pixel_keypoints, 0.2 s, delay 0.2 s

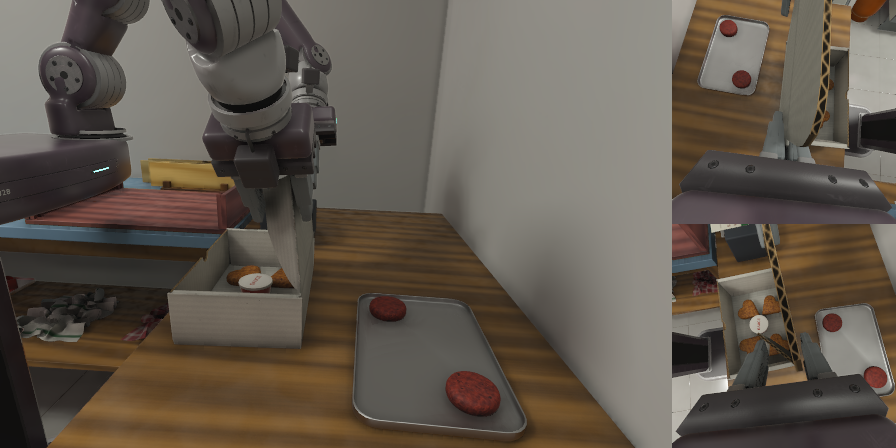R -63 -20 428, 7 61 79, 100 -2 -7, 46. L -48 -72 598, 0 95 -30, -100 2 7, 7. Base. Camera 284, 4 -95 -30

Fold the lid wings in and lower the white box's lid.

R420346499433472498459472503 L471337500464433499476432500 B500500500
